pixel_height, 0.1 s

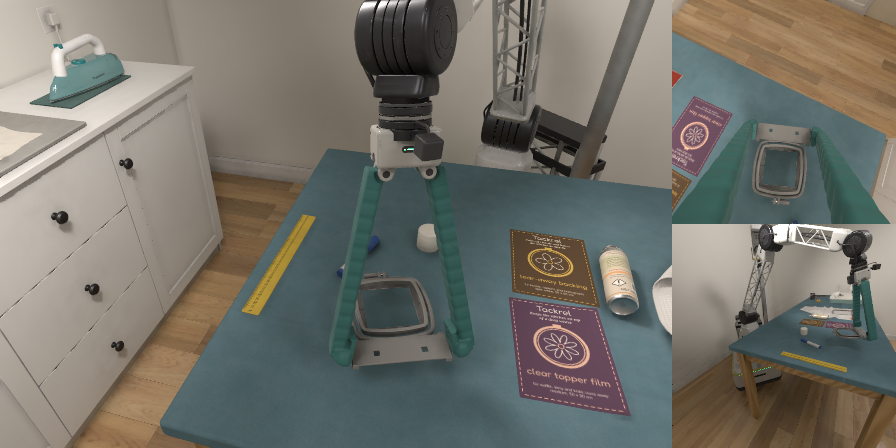R 90 528 424, 3 96 -28, -100 0 -9, 142. Camera 613, 0 60 80, 100 1 0

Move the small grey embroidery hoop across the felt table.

R401374053497500500492
